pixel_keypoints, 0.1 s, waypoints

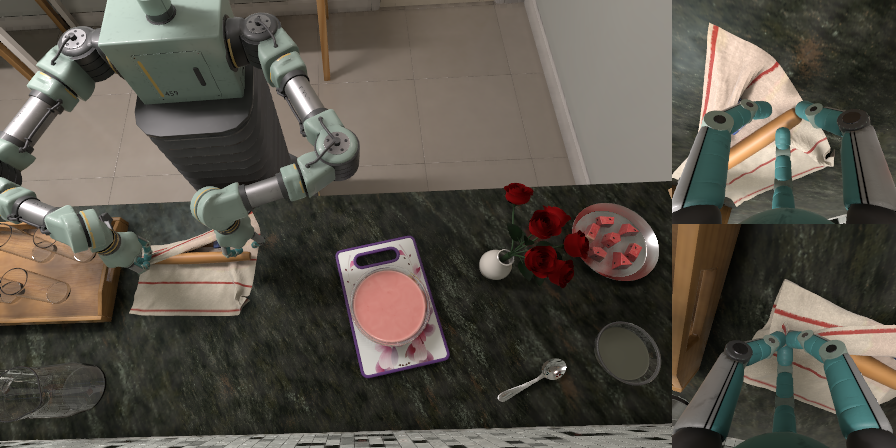R -511 97 994, 4 35 93, 100 -4 -3, 1, tips 0 -6 147, 7 6 147, -8 6 147. L -239 51 992, 4 35 93, 99 12 -9, 29, tips 0 23 146, 19 -12 147, -19 -12 147. Base. Camera 1899, -4 -35 -93

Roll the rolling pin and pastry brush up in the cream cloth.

R282533502298554502318553501t500527481i470481473m532480472 L393486512416518508397506514t500505500i504498500m496498500 B500500500
